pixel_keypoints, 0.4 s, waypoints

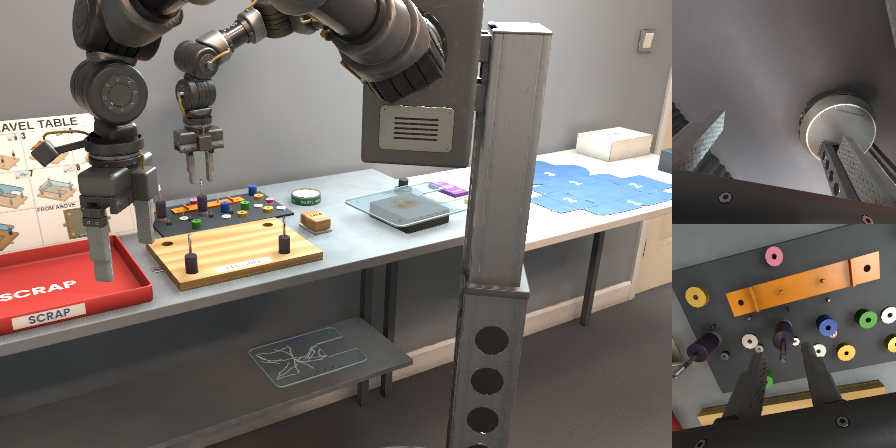R -333 -115 1650, -1 93 36, 85 -18 50, 34. L -271 36 864, -1 93 36, 16 -36 92, 110. Base. Camera 1453, 2 -93 -36

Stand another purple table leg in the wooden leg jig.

R363393513356465512376460512 L281407500 B500500500
